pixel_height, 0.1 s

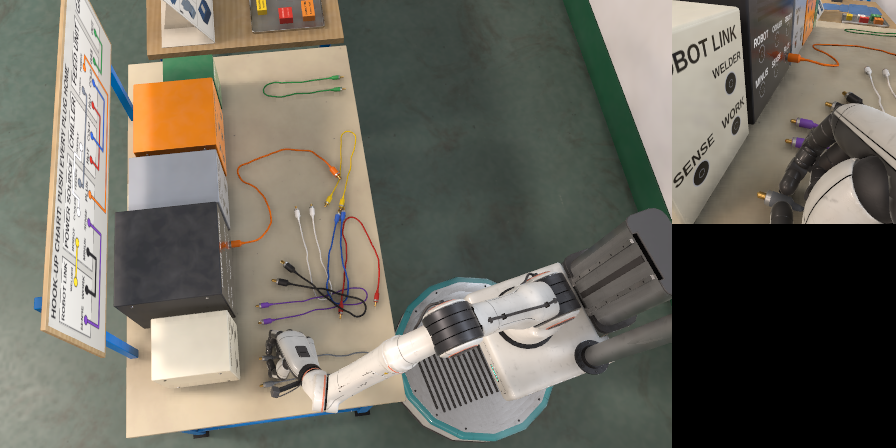R -150 1663 261, -51 86 -5, -10 -1 99, 0, tips 24 50 155, 26 80 156, 9 61 96, -14 57 86, -30 57 78. Base. Camera 1683, 2 93 38, 100 -3 0

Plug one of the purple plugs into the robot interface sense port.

R267355038500500500500t502513494i502489494m500500497r500501497l500501498 B500500500
